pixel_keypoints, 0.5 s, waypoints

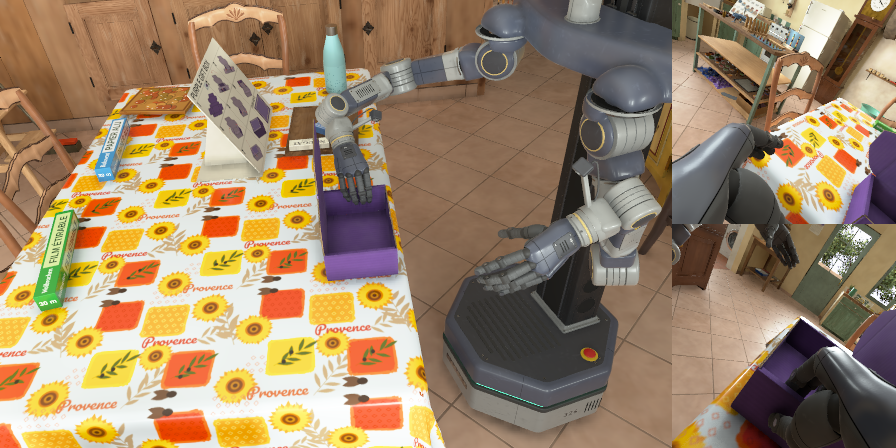R 75 -67 1331, 26 89 39, 16 36 -92, 4, tips 15 34 124, 19 54 125, 4 52 125, -13 50 122, -28 50 109. L 282 52 964, -70 16 70, 52 -57 64, 96, tips 15 12 123, 21 -106 124, 4 -106 125, -12 -107 122, -28 -105 102. Base. Camera 1593, -8 -78 -62

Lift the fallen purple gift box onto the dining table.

R517391501527455506531463494t500491500i500512500m500513500r501510499l500514500 L721528500t500500500i500500500m500500500r500501500l500501500 B500501500
